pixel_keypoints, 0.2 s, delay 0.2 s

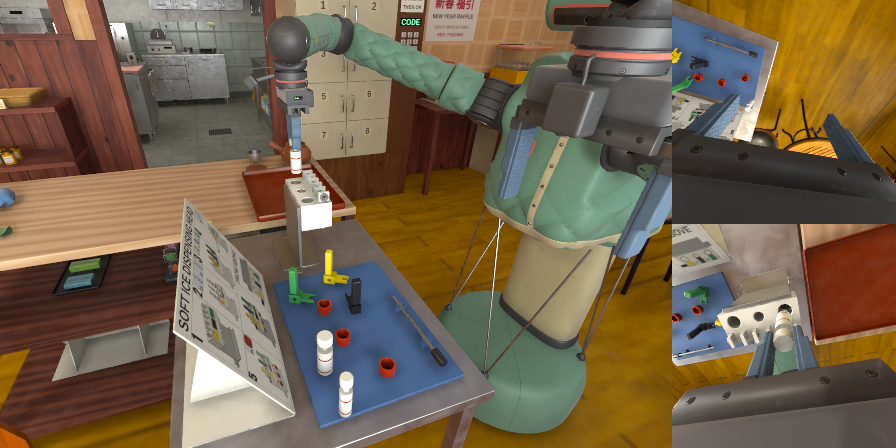R -96 -192 814, 0 87 50, -33 -47 82, 24. L 213 -13 331, -1 86 50, 42 46 -78, 110. Base. Camera 519, 1 -87 -50

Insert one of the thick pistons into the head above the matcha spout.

R455301507458384518457380494 L775272500 B500500500
